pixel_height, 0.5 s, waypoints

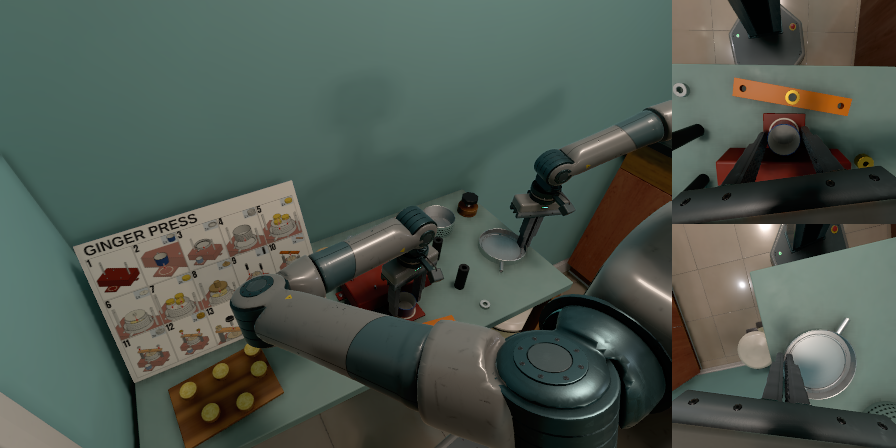R 507 820 779, 0 100 0, -100 0 -8, 5. L 137 806 569, 0 100 0, -83 0 -56, 64. Base. Camera 841, -3 68 73, 100 4 0

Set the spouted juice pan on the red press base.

R516224097500487500495 L384303077500494500500 B500500500
